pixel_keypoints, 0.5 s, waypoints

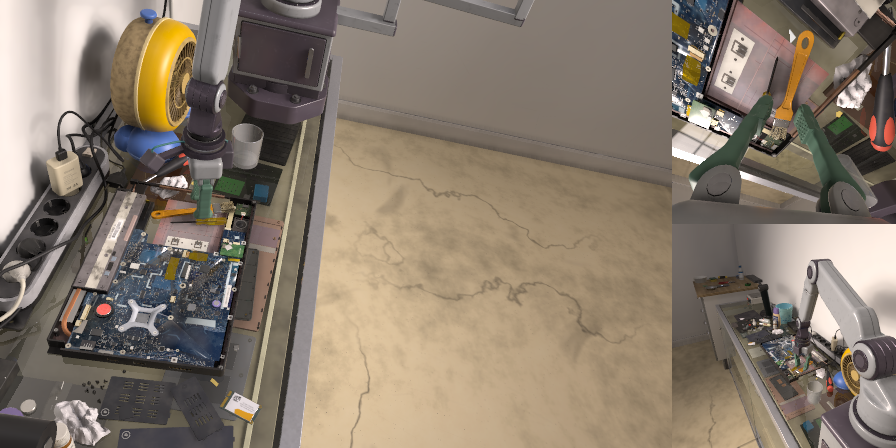R -231 -39 930, -20 68 70, -29 -73 62, 29. Camera 708, 20 -68 -70

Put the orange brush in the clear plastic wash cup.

R375391510374486510370456509
